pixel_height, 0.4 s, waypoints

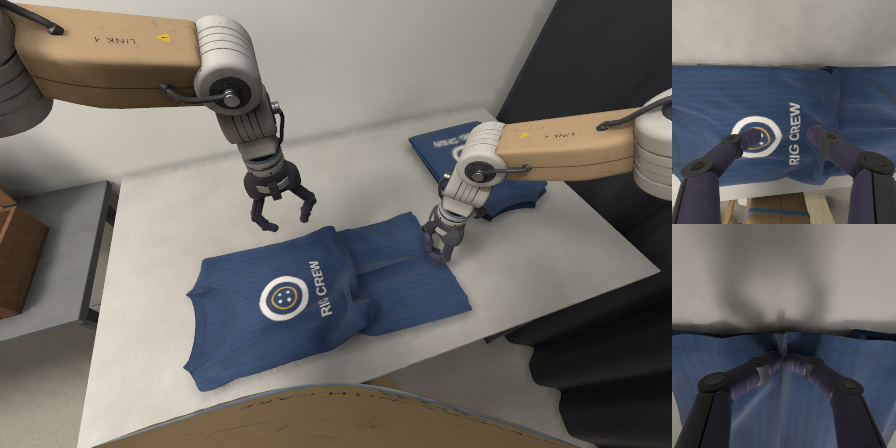R 229 590 337, 0 100 0, 30 0 -95, 0, tips 0 -10 144, 0 7 143. L -95 453 328, 10 99 -2, 95 -9 30, 44, tips 0 31 146, 0 -30 147. Base. Head 0 54. Camera 614, 0 82 58, 100 0 0

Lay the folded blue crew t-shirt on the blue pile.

R445247025t500525485i500466477 L287220162500500500501t500500500i500499500 B500500500
